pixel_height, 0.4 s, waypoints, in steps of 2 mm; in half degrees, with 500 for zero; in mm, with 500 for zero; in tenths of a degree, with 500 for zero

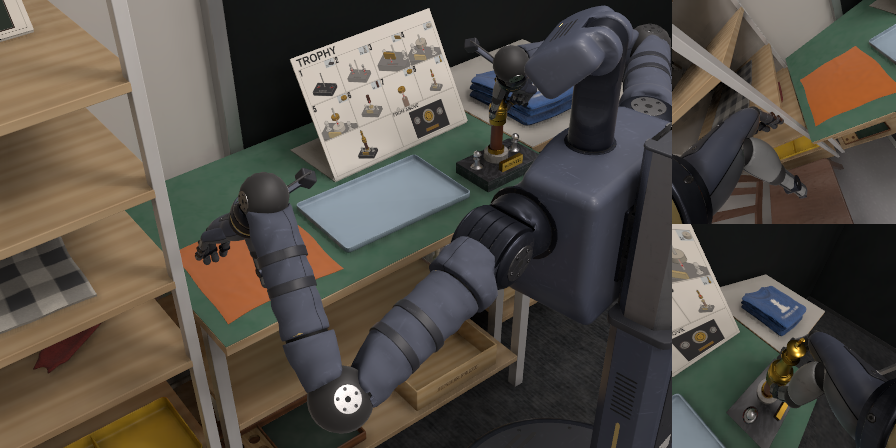R 308 978 1748, -25 94 22, 62 -2 79, 34, tips 16 22 124, 24 71 125, 6 71 125, -10 43 56, -22 41 51. L -213 909 1138, 0 100 0, 71 0 -70, 96, tips 15 12 123, 21 -106 124, 4 -106 125, -13 -107 122, -28 -104 102. Base. Camera 1918, -4 59 81, 100 6 0

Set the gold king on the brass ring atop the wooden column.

R498109469500500500512t500491500i500509500m500509500r500499501l501499501 L241265505 B500500500
